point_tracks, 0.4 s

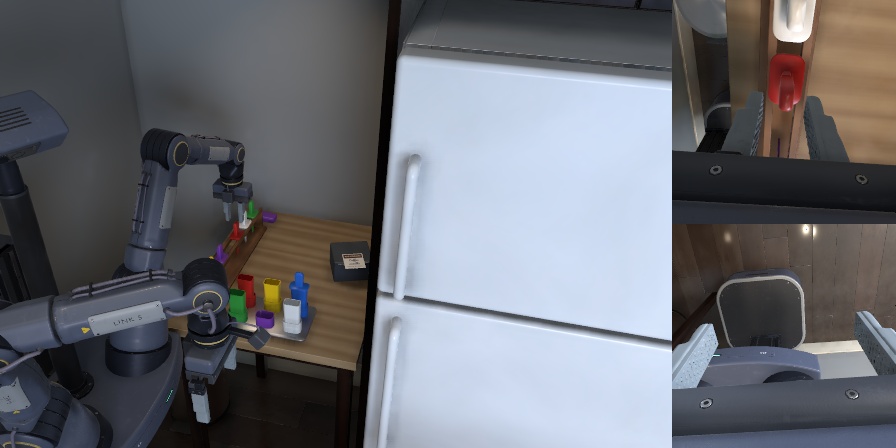R -205 282 997, -3 84 54, -21 52 -83, 110. L -315 -21 1797, -3 84 54, 97 15 -18, 32. Base. Camera 1114, 3 -84 -54
0: (210.3, 335.4, 0.932)
1: (230.0, 359.6, 1.050)
2: (201.0, 416.7, 0.943)
10: (231.3, 182.5, 1.732)
11: (241.8, 217.6, 1.792)
12: (226.0, 215.1, 1.802)
base: (0.000, 0.000, 0.000)

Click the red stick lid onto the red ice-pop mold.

0: (210.3, 335.5, 0.932)
1: (230.0, 359.6, 1.050)
2: (201.0, 416.7, 0.943)
10: (232.1, 187.1, 1.740)
11: (242.6, 221.9, 1.800)
12: (226.8, 219.4, 1.809)
